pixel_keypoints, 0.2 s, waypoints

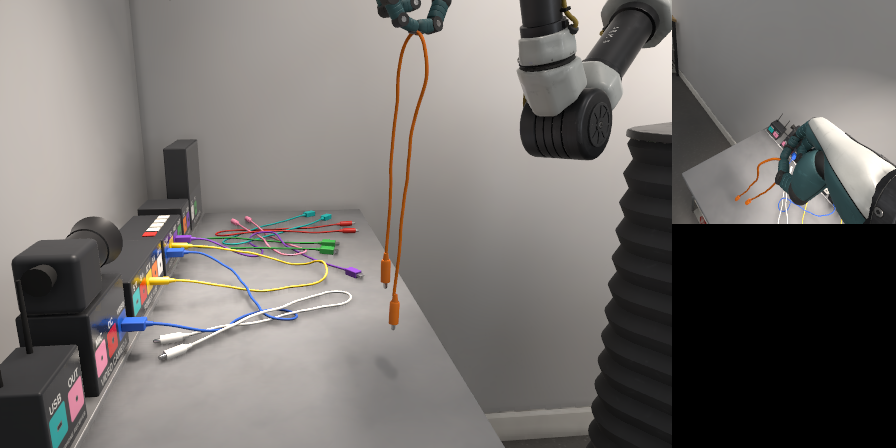R 85 -207 598, -6 100 4, -85 -3 -53, 0, tips 17 40 107, 19 51 109, 7 45 63, -10 43 56, -22 42 51. Base. Camera 1132, 0 -96 -26

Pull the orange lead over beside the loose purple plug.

R586102447592240464577237465t506530472i508471468m500500500r500500500l500500500 B500500500
